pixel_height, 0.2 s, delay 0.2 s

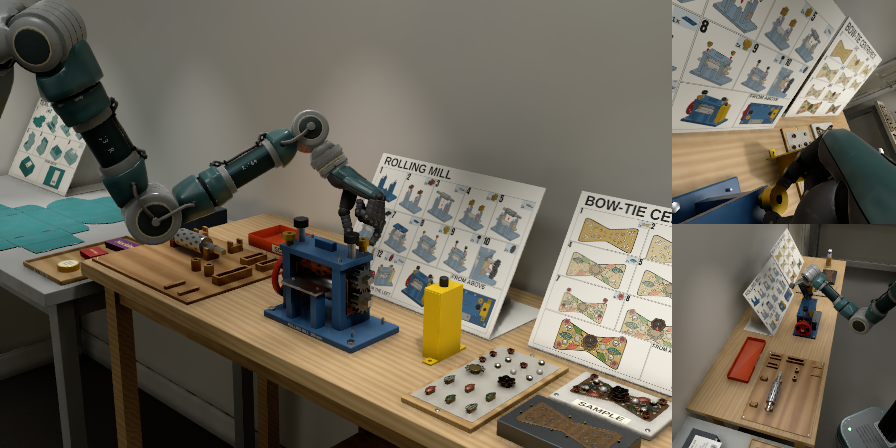R 51 480 1466, -2 97 -25, 100 0 -9, 11, tips 16 28 124, 16 64 125, 7 45 63, -10 43 56, -22 42 51. Base. Camera 648, 0 29 96, 100 0 0

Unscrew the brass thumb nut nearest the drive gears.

R362237168500500500499t500499500i500500500m500500500r500500500l501500500 B500500500
